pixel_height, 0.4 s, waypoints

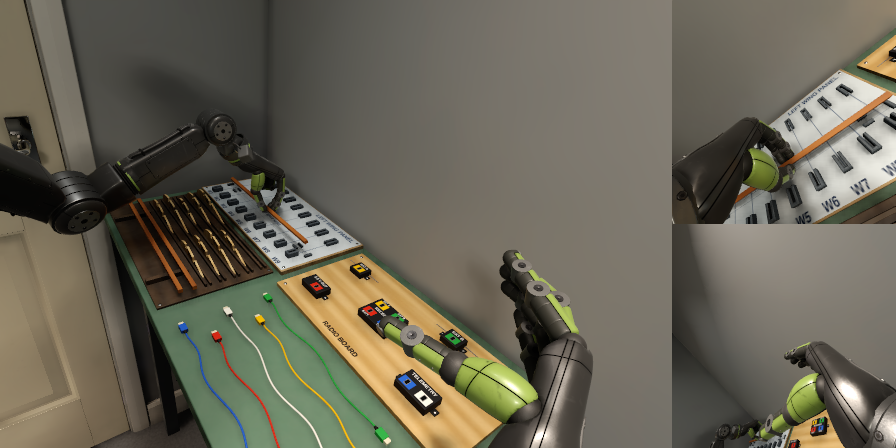R 112 197 252, -45 -7 89, 87 -26 42, 96, tips 15 -12 123, 21 106 124, 4 106 125, -13 107 122, -28 104 102. L -120 447 867, 3 100 0, -83 2 -55, 5, tips 15 -35 124, 23 -55 125, 6 -55 125, -9 -40 60, -21 -40 55. Base. Camera 484, 4 49 87, 100 -9 0

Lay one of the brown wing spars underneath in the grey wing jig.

R457296287500500500500 L256209034502493502495t501495499i499503499m501503499r500500500l500500501 B499501500
